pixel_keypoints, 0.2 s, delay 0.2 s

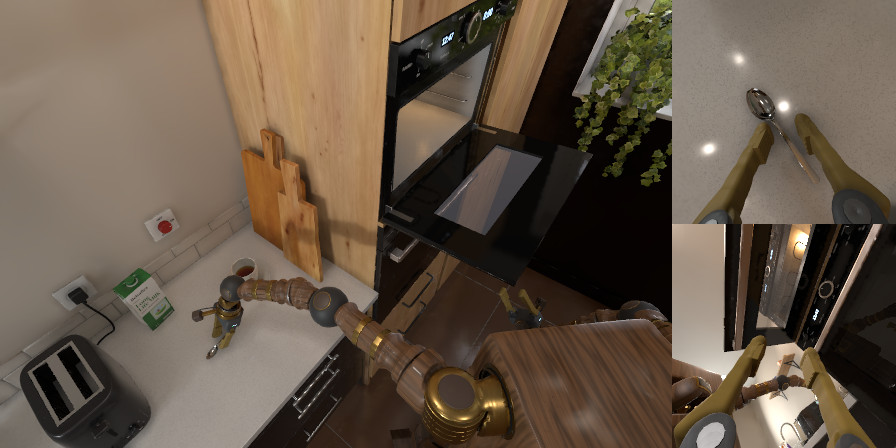R 550 219 1112, -54 -77 -33, -58 7 81, 44. L -348 344 1080, -33 81 49, -63 -57 52, 29. Camera 1901, -4 -69 -72

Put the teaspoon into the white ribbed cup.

R689643500 L392627499383664493386672507
